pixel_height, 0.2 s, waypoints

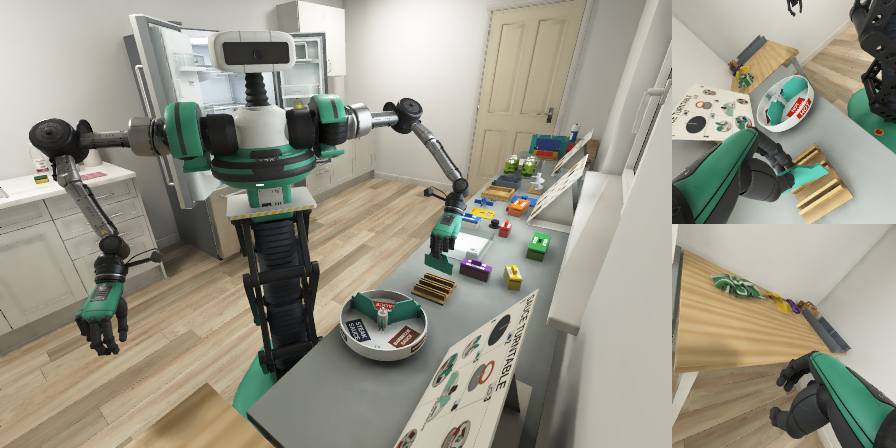R -523 537 533, 3 98 -18, 11 -18 -98, 29, tips 15 25 124, 23 69 125, 7 69 126, -10 40 66, -22 39 60. L 313 541 883, 2 100 0, 64 -1 77, 0, tips 15 -38 125, 24 -52 126, 6 -55 125, -10 -40 60, -21 -40 54. Base. Camera 674, -2 43 90, 100 4 0

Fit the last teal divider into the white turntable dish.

R116342136500500500499t500500500i500500500m500500500r500500500l500500499 L431251159500511498499t501492498i499505498m500503499r500499499l500500499 B500500500
